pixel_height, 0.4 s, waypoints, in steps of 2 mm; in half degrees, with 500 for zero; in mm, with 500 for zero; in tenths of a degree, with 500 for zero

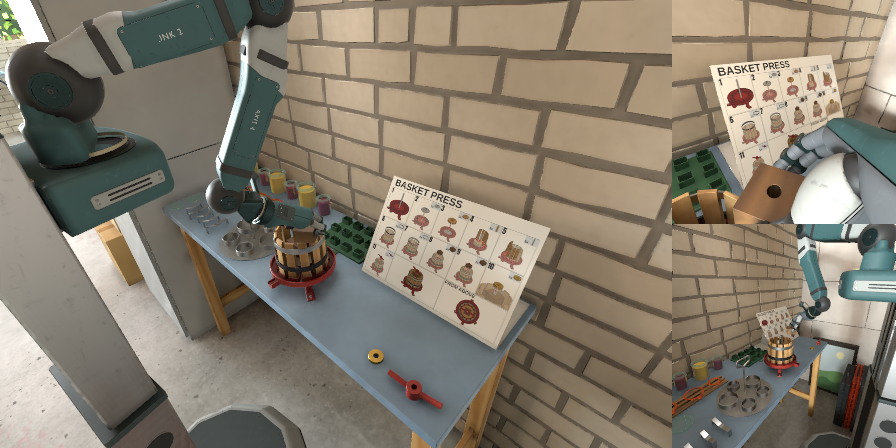R -109 488 732, 12 82 57, 98 0 -22, 50, tips 15 12 124, 24 77 125, 7 78 125. Base. Camera 1535, -4 55 84, 100 7 0

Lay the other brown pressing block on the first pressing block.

R294208532500476499485t501506499i499497499m500497499 B500500500
